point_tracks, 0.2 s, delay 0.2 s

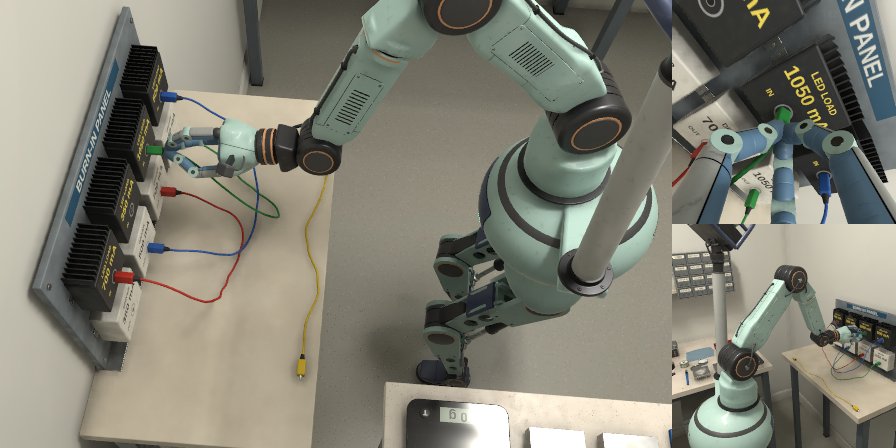R -274 -126 1144, -99 1 13, -1 -100 1, 0, tips 0 -6 146, 2 2 143, -6 2 146. Base. Camera 1147, 4 -50 -86
0: (240.9, 146.3, 1.128)
1: (171.1, 153.9, 1.144)
2: (171.1, 141.9, 1.144)
3: (0.000, -0.006, 0.146)
4: (0.002, 0.002, 0.143)
5: (-0.006, 0.002, 0.146)
base: (0.000, 0.000, 0.000)

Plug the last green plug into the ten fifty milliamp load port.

0: (241.7, 146.8, 1.128)
1: (171.6, 158.6, 1.143)
2: (171.7, 137.4, 1.143)
3: (0.000, 0.007, 0.137)
4: (-0.010, -0.006, 0.133)
5: (0.014, -0.008, 0.132)
